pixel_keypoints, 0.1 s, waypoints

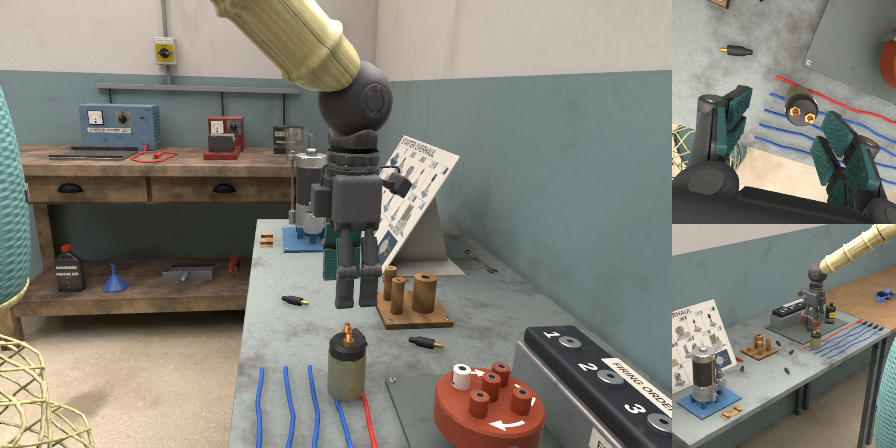R 16 76 599, -3 96 29, 20 29 -93, 74. Base. Camera 392, 3 -96 -29

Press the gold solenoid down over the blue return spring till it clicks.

R519481460508594468521647452 B500500501
